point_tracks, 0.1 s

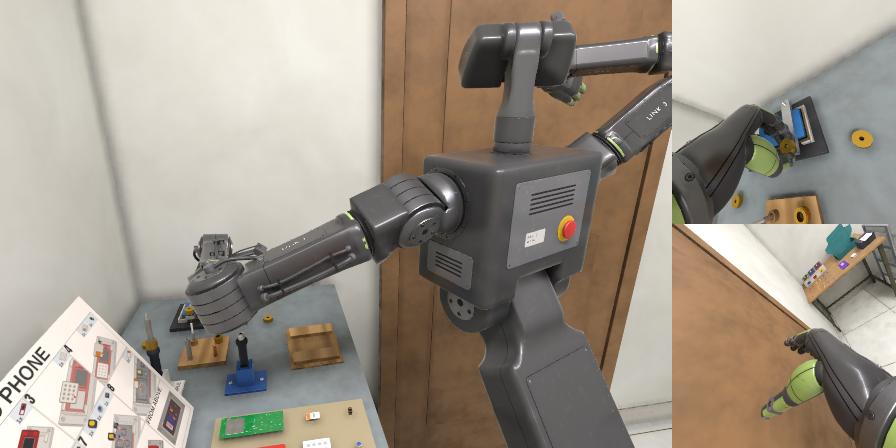R 548 -359 1012, 8 -18 98, 98 20 -4, 96, tips 15 -12 123, 21 106 124, 4 106 125, -13 107 122, -28 104 102. L -289 209 1033, 1 95 30, 38 28 -88, 19, tips 15 -30 124, 24 -64 125, 6 -64 125, -10 -40 59, -21 -40 53. Base. Camera 578, -2 -95 -32
0: (573.8, 72.9, 0.894)
1: (527.0, 77.8, 1.014)
2: (572.5, 86.3, 1.009)
3: (0.015, -0.012, 0.123)
4: (0.021, 0.106, 0.124)
5: (0.004, 0.106, 0.125)
6: (-0.013, 0.107, 0.122)
7: (-0.028, 0.104, 0.102)
10: (219.5, 260.9, 0.997)
11: (225.1, 306.8, 1.016)
12: (223.2, 300.0, 1.050)
13: (0.015, -0.030, 0.124)
14: (0.024, -0.064, 0.125)
15: (0.006, -0.064, 0.125)
16: (-0.010, -0.040, 0.059)
17: (-0.021, -0.040, 0.053)
base: (0.000, 0.000, 0.000)

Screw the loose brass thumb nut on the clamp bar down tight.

0: (573.9, 72.9, 0.894)
1: (527.1, 77.9, 1.014)
2: (572.6, 86.4, 1.009)
10: (219.6, 261.1, 0.997)
11: (223.5, 305.8, 1.023)
12: (225.4, 301.2, 1.045)
13: (0.016, -0.041, 0.121)
14: (0.023, -0.056, 0.123)
15: (0.006, -0.059, 0.123)
16: (-0.010, -0.041, 0.058)
17: (-0.021, -0.041, 0.051)
